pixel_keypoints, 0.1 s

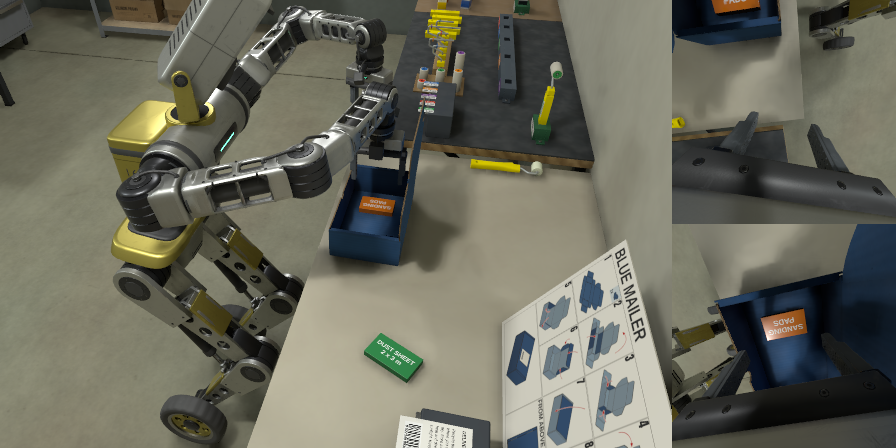R 99 -115 1285, 1 75 66, 98 13 -17, 101. L 85 -298 1413, 1 75 66, -84 -36 42, 70. Base. Camera 1658, -1 -75 -66

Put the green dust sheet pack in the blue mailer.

R535360462508423462560429467 L532267499517324499546338499
